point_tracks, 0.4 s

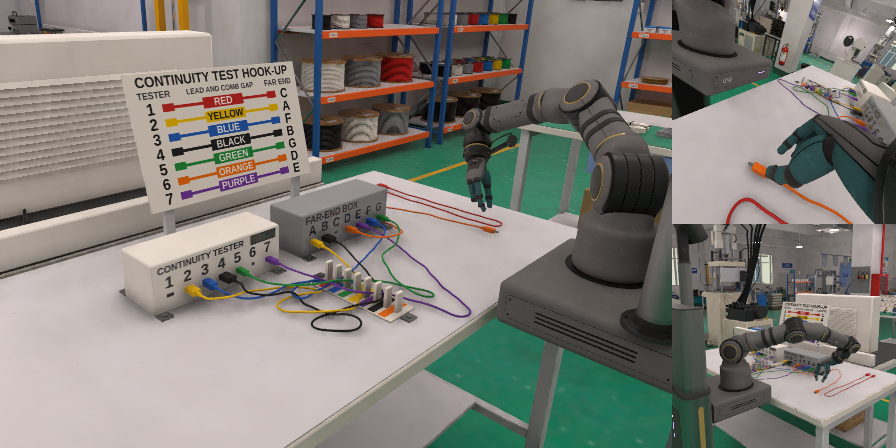R 355 -45 1393, 31 95 9, -62 27 -74, 10, tips 13 23 105, 13 56 105, 5 36 62. Base. Camera 525, 3 -93 -37
0: (470.5, 155.5, 1.382)
1: (487.8, 202.5, 1.404)
2: (482.3, 205.7, 1.382)
3: (0.013, 0.023, 0.105)
4: (0.013, 0.056, 0.105)
5: (0.005, 0.036, 0.062)
base: (0.000, 0.000, 0.000)

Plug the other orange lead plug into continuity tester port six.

0: (471.3, 164.9, 1.385)
1: (488.7, 211.7, 1.407)
2: (483.1, 215.1, 1.384)
5: (0.005, 0.036, 0.061)
